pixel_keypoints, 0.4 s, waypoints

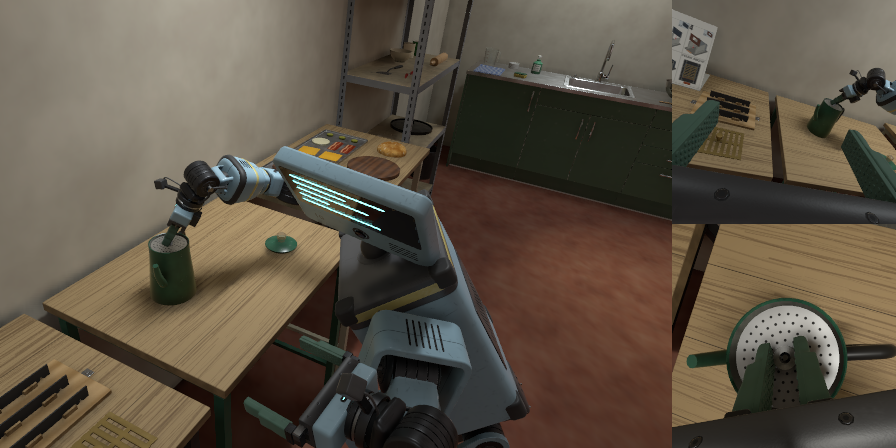R -454 40 1284, -55 74 39, -7 -50 86, 19. L -74 208 658, -83 -25 50, 55 -51 66, 110. Base. Camera 1699, 9 -86 -50

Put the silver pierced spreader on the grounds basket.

R351479507332531513334526500 L519779500 B500500500
